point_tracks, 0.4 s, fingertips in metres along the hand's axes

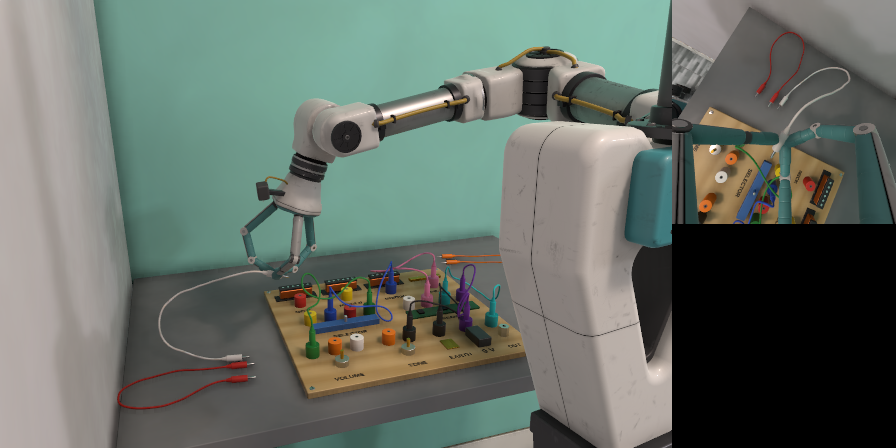R -114 110 925, -32 92 21, -27 -31 91, 4, tips 0 -13 165, 5 4 166, -4 4 166. Base. Camera 516, -1 -95 -31
0: (289.4, 222.2, 0.900)
1: (269.7, 289.7, 0.914)
2: (267.4, 283.9, 0.936)
3 thumb: (0.000, -0.013, 0.165)
4 index: (0.005, 0.004, 0.166)
5 middle: (-0.004, 0.004, 0.166)
base: (0.000, 0.000, 0.000)

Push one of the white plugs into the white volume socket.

0: (361.7, 235.9, 0.901)
1: (318.8, 294.3, 0.895)
2: (314.7, 288.2, 0.918)
3 thumb: (0.000, 0.001, 0.158)
4 index: (-0.011, -0.007, 0.154)
5 middle: (0.010, -0.009, 0.155)
